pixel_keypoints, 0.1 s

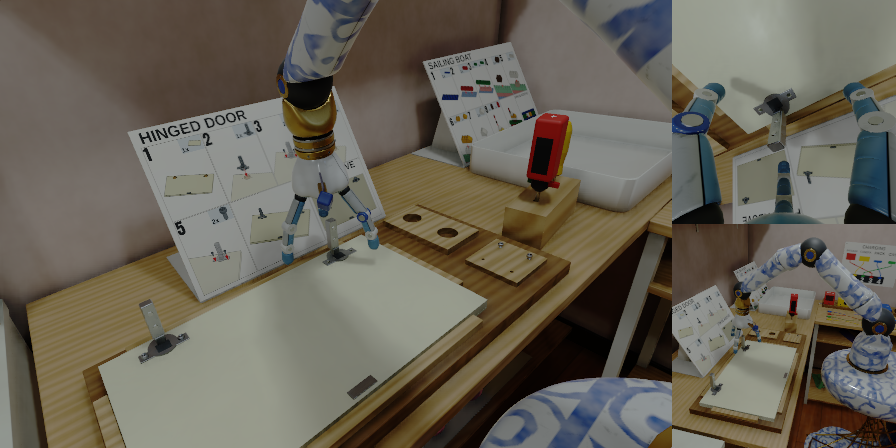R -13 18 670, 11 83 55, -92 -12 38, 142, tips 0 -79 147, 69 39 147, -69 40 147. Base. Camera 416, -9 -87 -48

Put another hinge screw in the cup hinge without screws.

R480392479531502486452486477t500510499i490494499m510495499
